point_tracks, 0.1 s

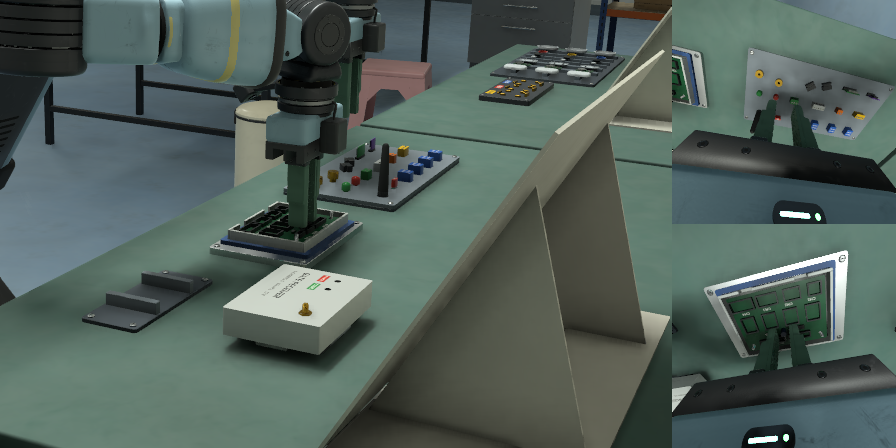R -38 -12 1282, -4 95 30, 37 -27 89, 16. L 14 -157 1496, -4 95 30, 37 -26 89, 23. Base. Camera 412, 5 -95 -30
0: (304.9, 109.0, 1.245)
1: (295.4, 216.3, 1.265)
2: (308.1, 208.0, 1.298)
10: (349.4, 14.5, 1.461)
11: (351.0, 102.5, 1.515)
12: (339.4, 107.8, 1.477)
base: (0.000, 0.000, 0.000)

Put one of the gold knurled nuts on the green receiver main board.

0: (305.3, 94.6, 1.239)
1: (295.8, 202.6, 1.260)
2: (308.6, 194.6, 1.292)
10: (348.9, 15.6, 1.461)
11: (349.5, 103.5, 1.516)
12: (340.1, 109.1, 1.477)
